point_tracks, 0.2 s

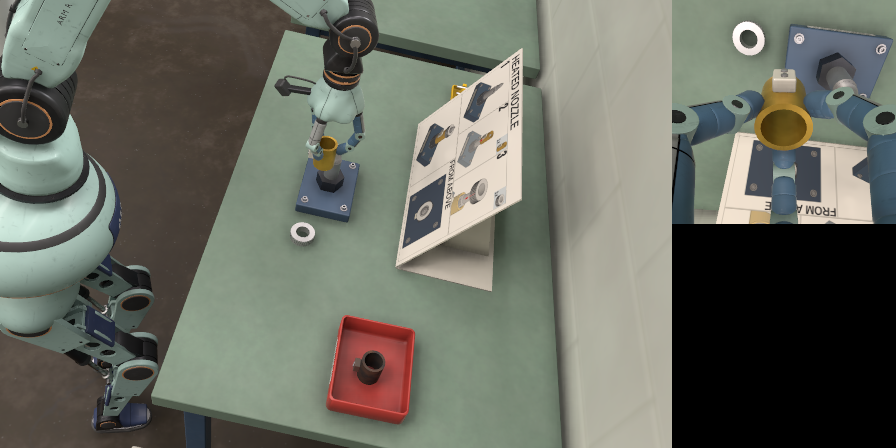R -17 -139 1160, -17 62 76, 53 -60 60, 32, tips 0 -24 146, 20 12 146, -21 12 145. Base. Camera 1018, 15 -61 -78
0: (336.8, 92.4, 1.068)
1: (317.5, 152.7, 1.144)
2: (333.2, 137.4, 1.175)
3: (0.000, -0.024, 0.146)
4: (0.020, 0.012, 0.146)
5: (-0.021, 0.012, 0.145)
base: (0.000, 0.000, 0.000)

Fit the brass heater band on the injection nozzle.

0: (348.2, 76.9, 1.103)
1: (330.4, 133.5, 1.185)
2: (342.3, 123.8, 1.206)
3: (0.000, -0.006, 0.138)
4: (-0.002, -0.002, 0.133)
5: (0.001, 0.000, 0.134)
